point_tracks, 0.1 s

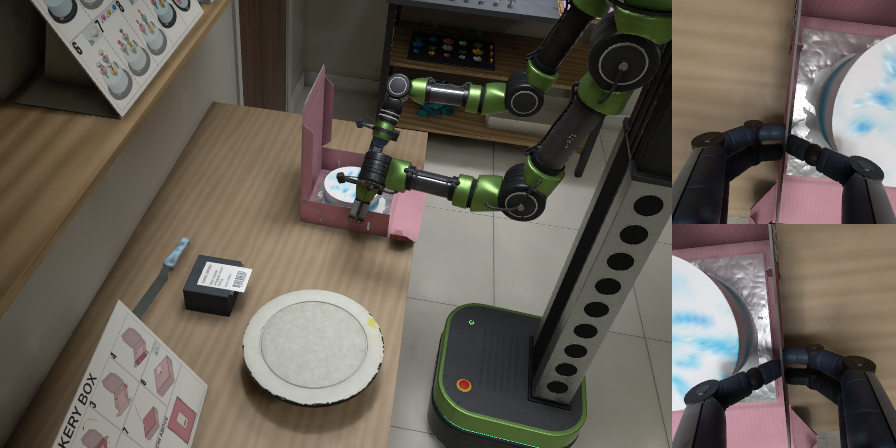R 106 -186 1929, -25 68 69, 21 -66 73, 0, tips 0 -8 128, 12 6 130, -12 6 130. L 54 -23 1747, -26 68 68, 21 -65 73, 0, tips 0 8 128, 12 -6 129, -12 -6 130. Base. Camera 1221, 5 -74 -68
0: (382.7, 129.6, 1.847)
1: (370.0, 162.9, 1.922)
2: (371.1, 159.0, 1.937)
3: (0.000, -0.008, 0.128)
4: (0.012, 0.006, 0.130)
5: (-0.012, 0.006, 0.130)
10: (367.7, 182.5, 1.665)
11: (355.5, 212.3, 1.754)
12: (354.2, 217.0, 1.739)
13: (0.000, 0.008, 0.128)
14: (0.012, -0.006, 0.129)
15: (-0.012, -0.006, 0.130)
base: (0.000, 0.000, 0.000)

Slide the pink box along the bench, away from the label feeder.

0: (388.2, 130.2, 1.845)
1: (375.4, 163.6, 1.920)
2: (376.4, 159.7, 1.935)
3: (0.000, 0.003, 0.119)
4: (0.012, -0.004, 0.124)
5: (-0.012, -0.004, 0.125)
10: (373.9, 183.3, 1.663)
11: (361.4, 213.1, 1.752)
12: (360.1, 217.9, 1.738)
13: (0.000, -0.003, 0.120)
14: (0.012, 0.003, 0.124)
15: (-0.012, 0.004, 0.124)
